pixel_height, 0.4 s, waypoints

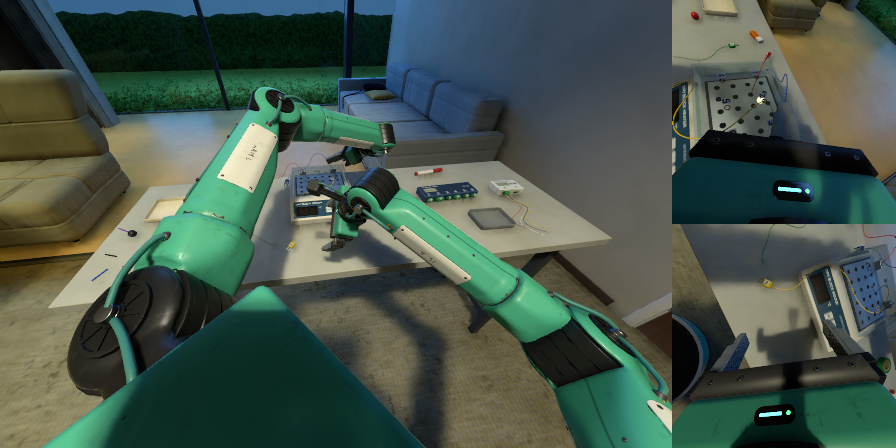R -18 391 424, -40 79 46, 8 -47 88, 110. L -22 378 765, -81 50 30, 30 -9 95, 0. Camera 514, 0 67 74, 100 0 0

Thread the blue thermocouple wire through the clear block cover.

R328225123500500500500 L330160134500499498500
